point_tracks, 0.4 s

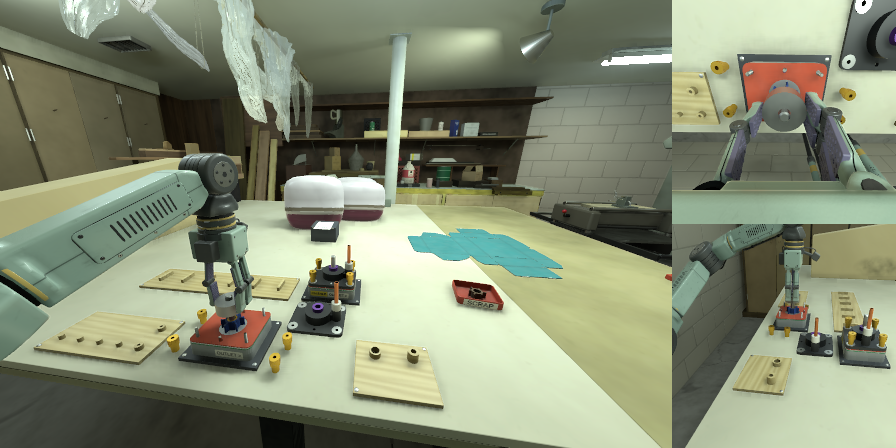R -217 149 455, 0 96 28, 99 4 -13, 51. Base. Camera 377, 0 -96 -28
0: (219.2, 241.2, 0.421)
1: (211.7, 295.3, 0.459)
2: (244.3, 298.1, 0.450)
base: (0.000, 0.000, 0.000)

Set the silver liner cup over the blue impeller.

0: (221.3, 251.9, 0.427)
1: (216.1, 304.5, 0.465)
2: (243.6, 307.0, 0.457)
